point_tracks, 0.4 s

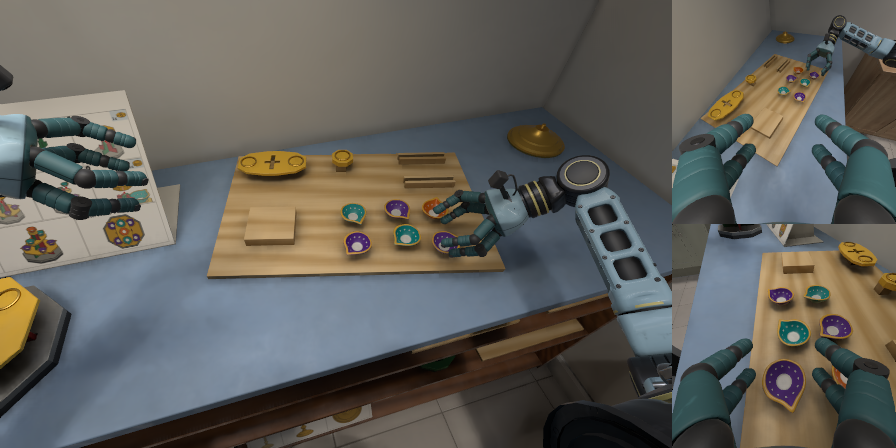R 214 11 618, -82 36 45, 3 -76 65, 64, tips 19 -40 131, 19 40 131, -19 40 131, -19 -40 131. L -253 -63 386, 71 5 71, 51 66 -56, 63, tips 19 40 131, 19 -40 131, -19 -40 131, -19 40 131. Base. Head -15 49. Camera 1347, 0 -65 -76
0: (514.0, 205.1, 0.564)
1: (451.5, 246.7, 0.591)
2: (442.8, 212.7, 0.645)
3: (0.019, -0.040, 0.131)
4: (0.019, 0.040, 0.131)
5: (-0.019, 0.040, 0.131)
6: (-0.019, -0.040, 0.131)
10: (-26.8, 148.3, 0.301)
11: (128.7, 191.1, 0.363)
12: (118.8, 151.6, 0.409)
13: (0.019, 0.040, 0.131)
14: (0.019, -0.040, 0.131)
15: (-0.019, -0.040, 0.131)
16: (-0.019, 0.040, 0.131)
base: (0.000, 0.000, 0.000)
head: (-0.270, 0.860)

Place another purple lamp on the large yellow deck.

0: (511.3, 209.8, 0.573)
1: (450.0, 250.7, 0.600)
2: (441.4, 216.6, 0.655)
10: (-26.9, 148.3, 0.301)
11: (128.7, 191.2, 0.363)
12: (118.7, 151.5, 0.410)
